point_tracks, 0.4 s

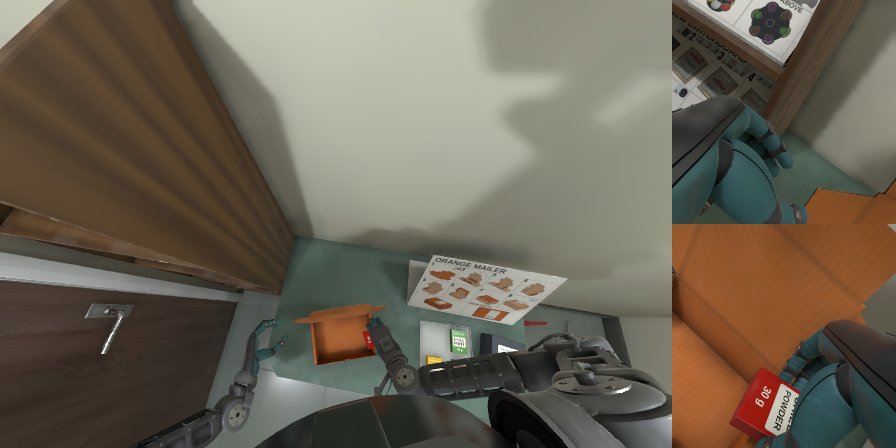R 133 393 779, 0 36 93, -36 -87 34, 50, tips 15 14 124, 21 79 125, 4 79 125, -12 79 122. L -182 347 725, 73 -26 64, 55 77 -31, 36, tips 15 -21 125, 21 -72 125, 4 -73 125, -13 -73 122. Base. Head -12 69. Camera 1810, 0 -36 -93
0: (380.0, 340.4, 0.667)
1: (377.6, 346.6, 0.767)
2: (369.2, 325.8, 0.791)
3: (0.015, 0.014, 0.124)
4: (0.021, 0.079, 0.125)
5: (0.004, 0.079, 0.125)
6: (-0.012, 0.079, 0.122)
10: (242.3, 353.8, 0.649)
11: (283.1, 338.3, 0.717)
12: (274.9, 322.4, 0.734)
13: (0.015, -0.021, 0.125)
14: (0.021, -0.072, 0.125)
15: (0.004, -0.073, 0.125)
16: (-0.013, -0.073, 0.122)
base: (0.000, 0.000, 0.000)
head: (-0.211, 1.201)

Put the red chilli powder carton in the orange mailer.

0: (345.5, 344.2, 0.665)
1: (345.8, 348.0, 0.767)
2: (342.3, 330.7, 0.786)
3: (0.016, 0.032, 0.121)
4: (0.021, 0.069, 0.124)
5: (0.004, 0.073, 0.124)
6: (-0.013, 0.076, 0.121)
